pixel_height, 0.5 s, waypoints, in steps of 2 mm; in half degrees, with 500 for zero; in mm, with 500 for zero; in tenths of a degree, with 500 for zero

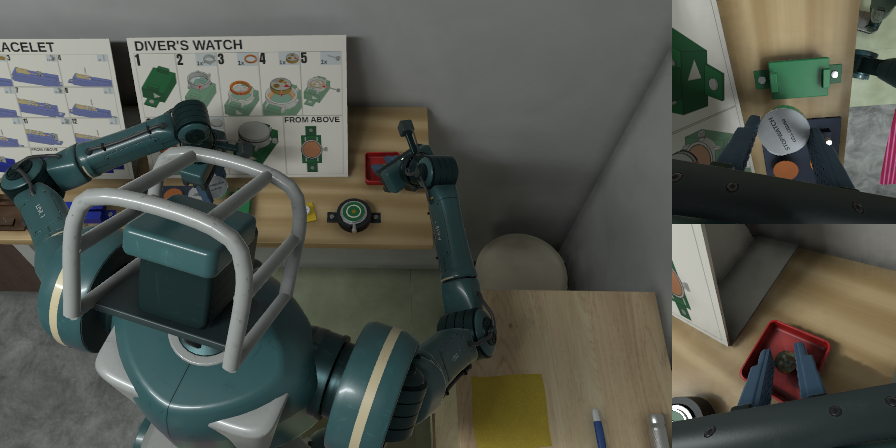R 62 1214 815, -43 71 56, 79 0 61, 23. L -282 1170 744, 0 100 0, -33 0 -94, 53. Base. Camera 2088, -3 87 49, 100 3 0

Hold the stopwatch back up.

R383165435499500500515 L213184459500500500489 B500500500
